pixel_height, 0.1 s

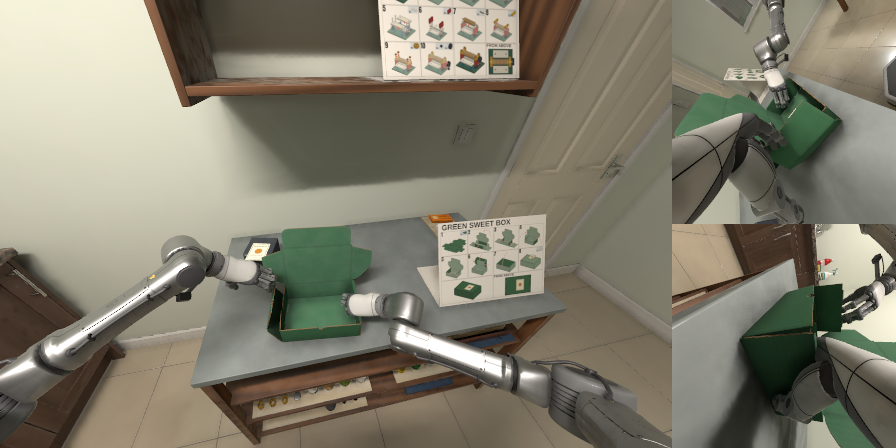R 66 689 471, -8 72 68, -100 -5 -6, 5, tips 17 39 134, 24 60 134, 6 62 134, -11 62 131. L -257 563 441, -6 94 34, -100 -3 -9, 89, tips 10 0 134, 25 -102 135, 7 -107 135, -11 -103 131. Base. Camera 716, 0 59 81, 100 0 0

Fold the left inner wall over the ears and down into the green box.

R354304019503500500495t501514495i499495498m500500500r500498499 L265286151500500500503t500501500i500498500m500497500r500499500 B500500500
